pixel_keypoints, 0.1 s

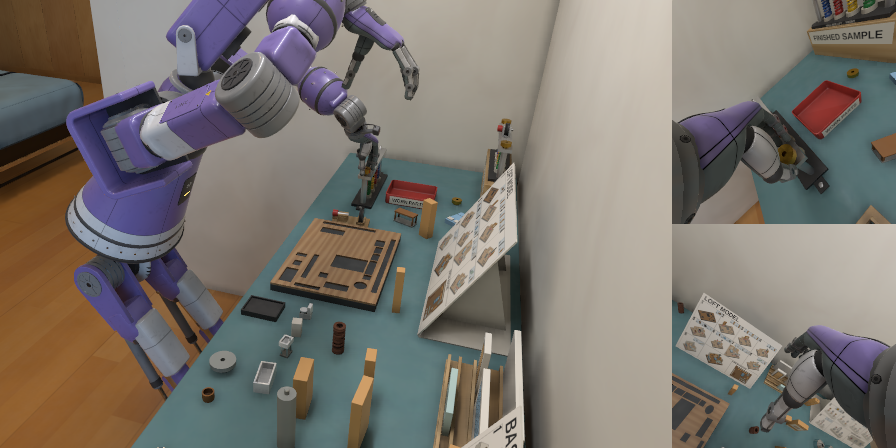R 77 -248 998, -6 88 47, 96 17 -21, 96, tips 15 -12 123, 21 106 124, 4 106 125, -13 107 122. L 91 -167 1656, -5 88 47, -47 39 -79, 38, tips 15 -21 124, 24 -73 125, 7 -74 125, -10 -40 66. Base. Camera 1552, 6 -88 -47

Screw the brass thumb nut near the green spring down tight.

R547190500 L532358500526420502531412499t500495500i500504500m500505500r500499499 B500500500
